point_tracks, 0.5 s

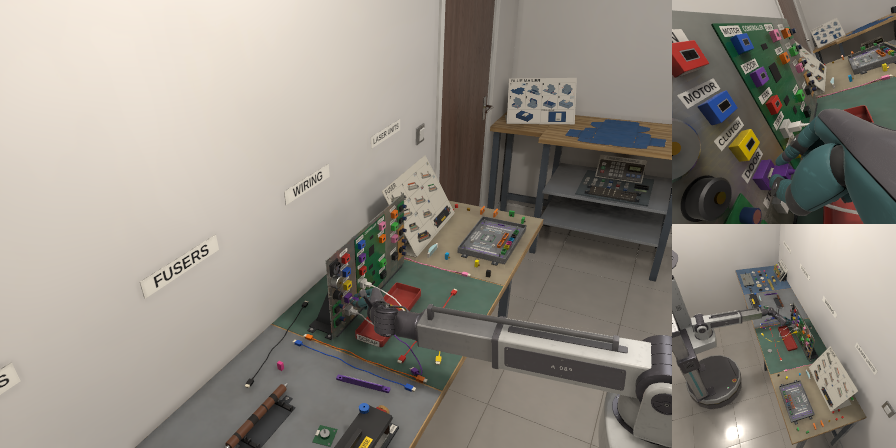R 60 241 1644, -69 18 70, 58 -45 68, 0, tips 14 39 121, 18 64 123, 7 32 69, -8 29 64, -17 31 56. Base. Camera 1964, -6 -88 -47
0: (382.3, 295.7, 1.559)
1: (352.1, 300.3, 1.637)
2: (355.6, 296.8, 1.650)
3: (0.014, 0.039, 0.121)
4: (0.018, 0.064, 0.123)
5: (0.007, 0.032, 0.069)
6: (-0.008, 0.029, 0.064)
7: (-0.017, 0.031, 0.056)
base: (0.000, 0.000, 0.000)

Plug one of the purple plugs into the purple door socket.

0: (381.4, 296.9, 1.560)
1: (351.2, 300.6, 1.638)
2: (354.8, 297.2, 1.652)
3: (0.018, 0.057, 0.114)
4: (0.019, 0.043, 0.116)
6: (-0.008, 0.029, 0.063)
7: (-0.016, 0.030, 0.058)
